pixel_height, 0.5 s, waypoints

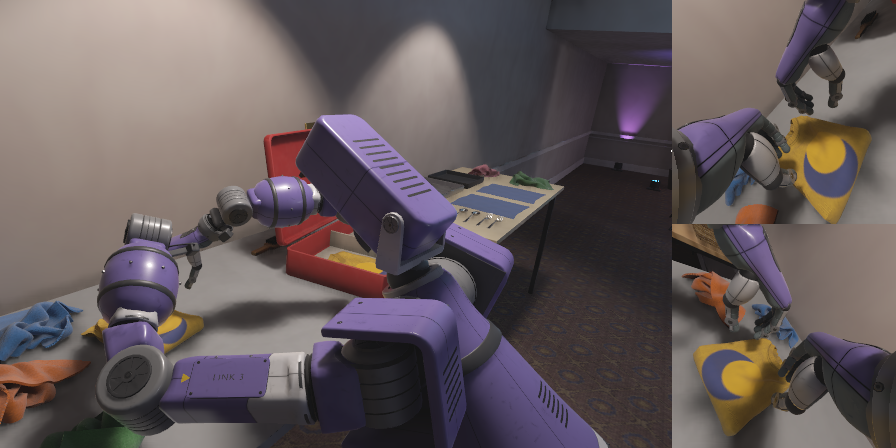R -315 491 979, -8 100 4, -99 -8 -6, 26, tips 15 27 124, 21 67 125, 4 67 125, -12 68 122. L -363 491 880, -8 100 4, 56 7 -83, 26, tips 15 -26 124, 21 -67 125, 4 -67 126, -12 -67 122. Base. Camera 604, 3 31 95, 100 -9 0

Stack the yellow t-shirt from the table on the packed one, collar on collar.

R201302088498520560516t500492500i500508500m500508500r500508500 L165322089549480535516t500508500i500492500m500492500r500492500 B500500500
